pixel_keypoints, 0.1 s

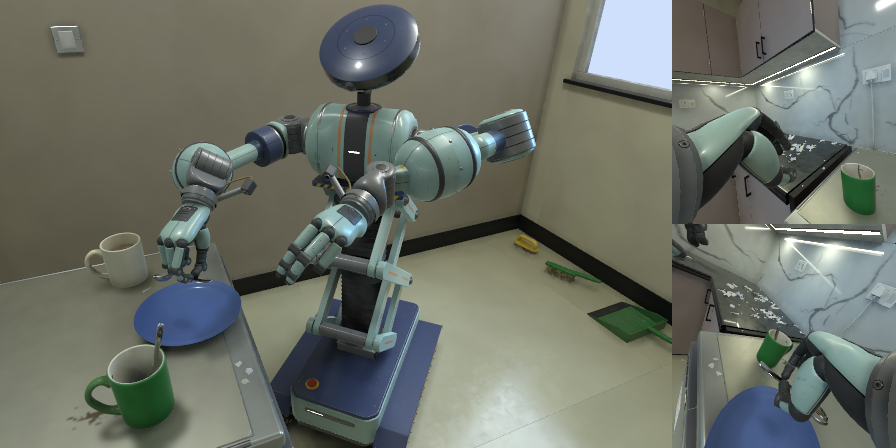R -256 102 805, 0 98 20, -33 19 -92, 0, tips 18 36 106, 19 53 108, 7 45 64, -10 43 57. L -65 69 661, -62 78 -3, 5 8 99, 27, tips 15 -26 124, 23 -67 125, 6 -68 125, -10 -40 66. Camera 586, 0 -88 -48

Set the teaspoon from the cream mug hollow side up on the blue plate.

R351494490359585511351594505t501503498i501497497m500500500r500500500 L506474500457570503452571496t500501500i500500500m500500500r500500500
